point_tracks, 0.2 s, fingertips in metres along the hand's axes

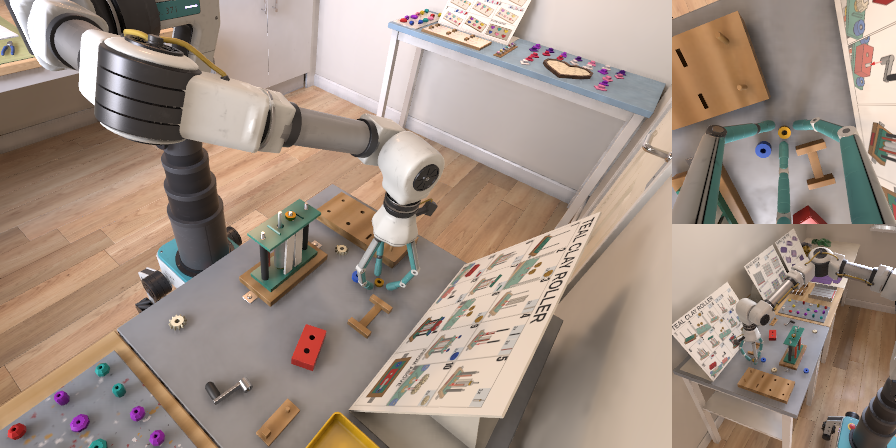R 90 118 793, -9 72 69, 4 70 -72, 32, tips 0 -22 200, 19 11 200, -19 11 200. Base. Camera 637, 10 -72 -69
0: (389.7, 240.4, 0.710)
1: (377.1, 270.3, 0.811)
2: (380.1, 290.3, 0.774)
3 thumb: (0.000, -0.022, 0.200)
4 index: (0.019, 0.011, 0.200)
5 middle: (-0.019, 0.011, 0.200)
base: (0.000, 0.000, 0.000)

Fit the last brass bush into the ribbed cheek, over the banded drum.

0: (389.6, 240.4, 0.710)
1: (377.4, 272.4, 0.807)
2: (379.8, 288.1, 0.778)
3 thumb: (0.000, -0.016, 0.200)
4 index: (0.014, 0.008, 0.200)
5 middle: (-0.013, 0.008, 0.200)
